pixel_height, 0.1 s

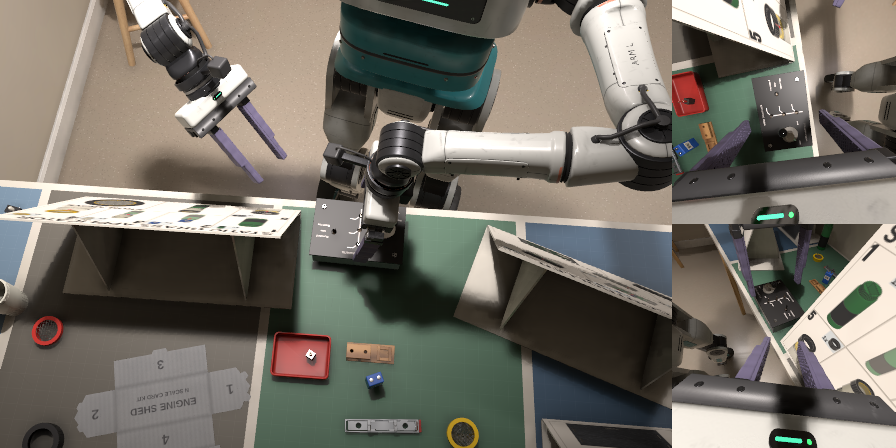R -123 898 468, 53 72 -45, -65 0 -76, 50. L 48 924 374, -14 99 2, 12 0 99, 128. Base. Camera 1023, 0 93 37, 100 0 0

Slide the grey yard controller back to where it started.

R266163125 L363220094500500500500 B500500500
